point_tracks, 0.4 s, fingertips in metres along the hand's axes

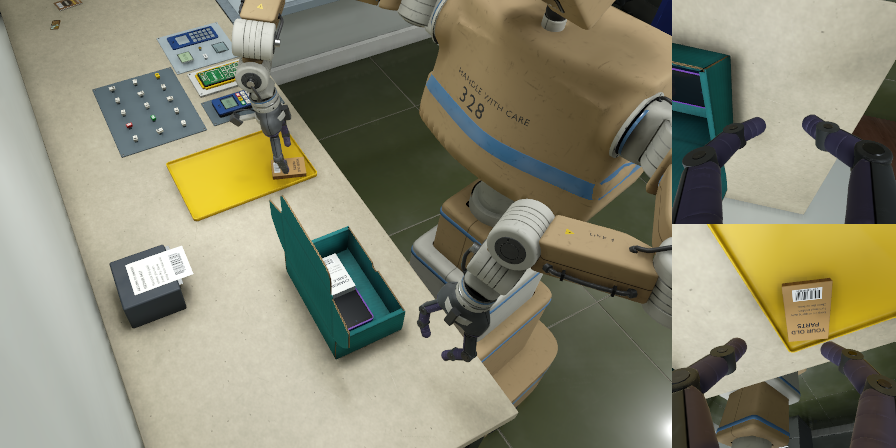R -114 -158 1369, 20 61 76, 0 -78 63, 67, tips 0 -42 146, 0 42 147. L 172 201 1024, -24 61 75, 63 69 -37, 32, tips 0 25 146, 0 -24 146. Base. Camera 1053, 2 -63 -78
0: (269.6, 113.3, 1.278)
1: (283.8, 167.1, 1.342)
2: (285.9, 139.9, 1.397)
3 thumb: (0.000, -0.042, 0.146)
4 index: (0.000, 0.042, 0.147)
10: (464.6, 305.3, 0.934)
11: (447.1, 353.4, 1.014)
12: (425.8, 329.9, 1.034)
13 thumb: (0.000, 0.025, 0.146)
14 index: (0.000, -0.024, 0.146)
base: (0.000, 0.000, 0.000)

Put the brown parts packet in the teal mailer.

0: (264.1, 107.9, 1.295)
1: (282.3, 159.6, 1.362)
2: (278.9, 133.4, 1.416)
3 thumb: (0.000, -0.043, 0.146)
4 index: (0.000, 0.041, 0.147)
10: (464.7, 305.6, 0.934)
11: (447.3, 353.8, 1.014)
12: (425.9, 330.1, 1.033)
14 index: (0.000, -0.025, 0.146)
